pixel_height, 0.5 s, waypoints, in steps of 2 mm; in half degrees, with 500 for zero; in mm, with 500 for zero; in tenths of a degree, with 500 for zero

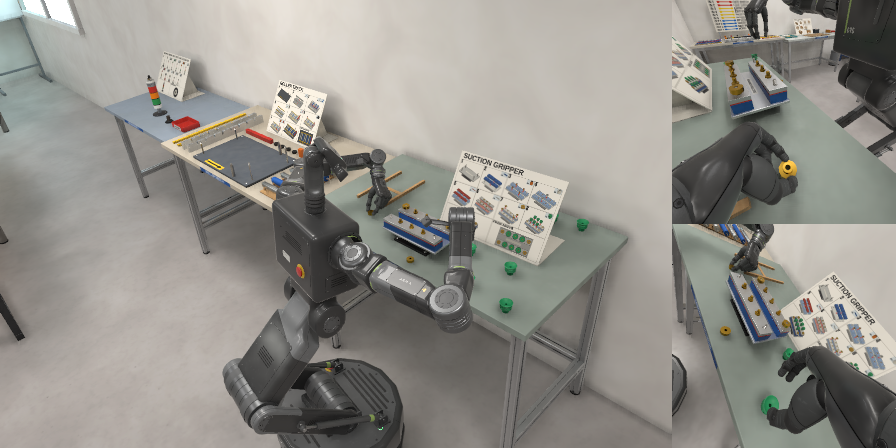R 275 1063 1377, 0 100 0, 22 0 97, 47, tips 15 16 125, 24 77 126, 6 77 126, -10 40 66, -21 39 59. L 22 1188 1858, -46 83 -31, -56 -1 83, 12, tips 15 -26 124, 15 -63 126, 6 -44 63, -10 -41 57, -22 -41 51. Base. Camera 2066, -6 55 83, 99 11 0

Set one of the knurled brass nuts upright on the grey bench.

R455251501500500500501t500499500i500500500m500500500r500500500l500500500 L370208444517518469488t500493499i501507498m500500501r500499502l501500502 B500500500
